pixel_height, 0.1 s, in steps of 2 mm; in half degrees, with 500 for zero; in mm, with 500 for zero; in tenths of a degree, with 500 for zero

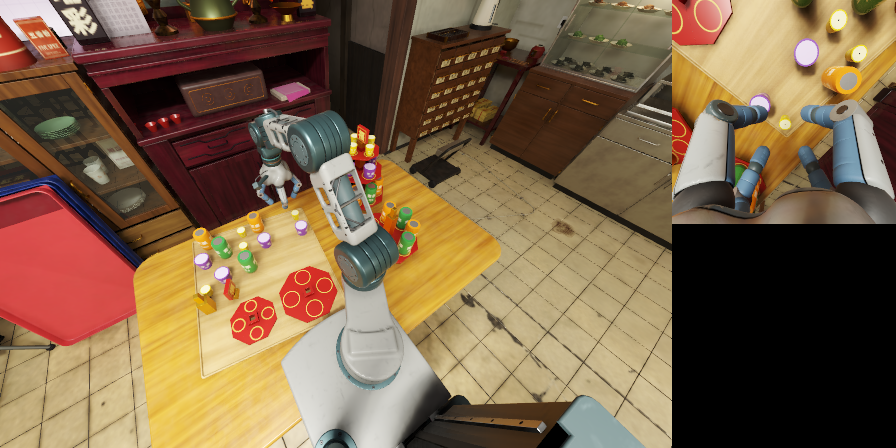R -202 604 615, 0 100 0, -38 0 93, 66, tips 0 -42 157, 43 0 158, 0 43 158, -42 0 158. Base. Camera 1545, 0 78 63, 100 0 0

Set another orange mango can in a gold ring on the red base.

R267200464500500501499t500500500i499500500m500499500r500500500 B500500500
